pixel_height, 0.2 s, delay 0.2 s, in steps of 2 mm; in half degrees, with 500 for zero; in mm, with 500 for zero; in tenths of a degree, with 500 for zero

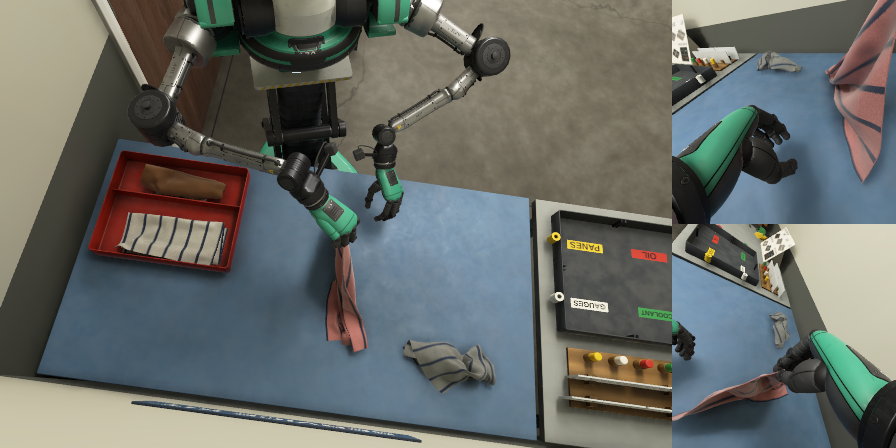R 87 1000 363, 11 99 -8, 81 -14 -57, 0, tips 15 45 124, 22 52 126, 4 49 125, -13 47 122, -27 49 109. L 190 1191 500, -31 90 -32, -60 8 79, 32, tips 15 -24 124, 21 -70 125, 4 -70 125, -13 -70 122, -28 -72 109. Base. Camera 2083, 6 93 36, 100 -7 0

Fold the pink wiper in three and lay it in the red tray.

R345230549t503519492i498487495m500496498r500500500l500500500 L370207446495478513501t500500500i500501500m500500500r500500500l500500500 B500500500
